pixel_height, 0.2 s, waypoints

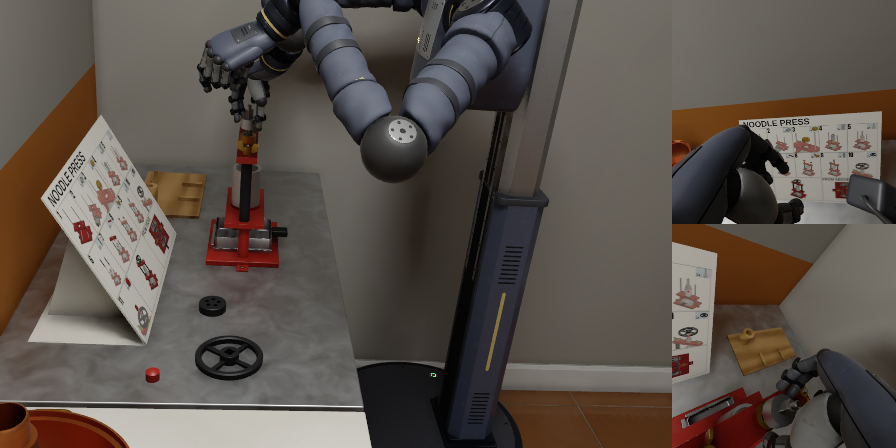R -135 454 1425, 0 100 0, -65 0 76, 46, tips 13 15 124, 23 76 125, 5 76 125, -10 41 59, -22 40 53. L -165 335 1230, -19 91 37, 89 0 46, 18, tips 15 -24 124, 15 -70 125, 6 -43 74, -10 -40 66, -22 -39 59. Base. Camera 738, 4 42 90, 100 -9 0

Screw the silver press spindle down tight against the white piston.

R247119284500500500501t501501500i500501500m500501500r500500505l501499503 L220084403500500500501t500500500i500500500m500500500r500501500l500500499 B500500500
